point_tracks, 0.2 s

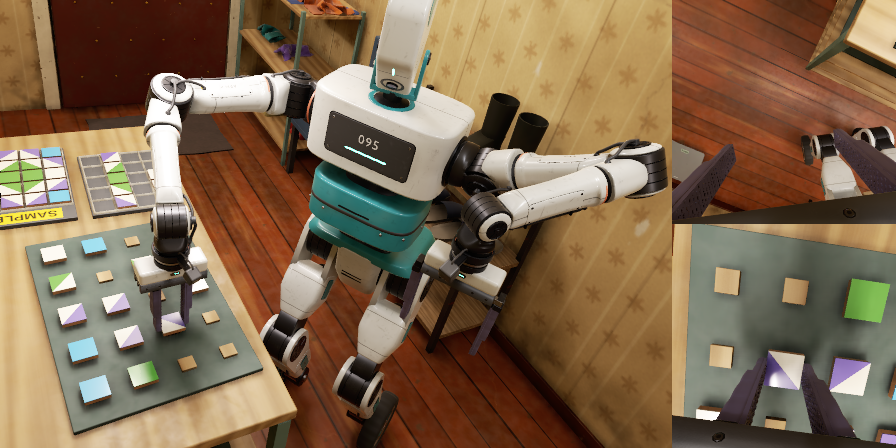R -339 197 1198, -17 78 60, -85 19 -49, 45. L 190 191 1065, -17 78 60, -86 -42 30, 128. Base. Camera 971, 17 -78 -60
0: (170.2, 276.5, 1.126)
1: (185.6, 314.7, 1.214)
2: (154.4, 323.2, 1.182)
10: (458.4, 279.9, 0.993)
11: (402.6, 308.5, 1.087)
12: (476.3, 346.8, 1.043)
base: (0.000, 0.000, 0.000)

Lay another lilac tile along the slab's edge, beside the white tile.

0: (169.5, 264.4, 1.129)
1: (182.7, 304.0, 1.214)
2: (156.2, 311.0, 1.187)
10: (458.4, 279.8, 0.993)
11: (402.6, 308.4, 1.087)
12: (476.3, 346.7, 1.043)
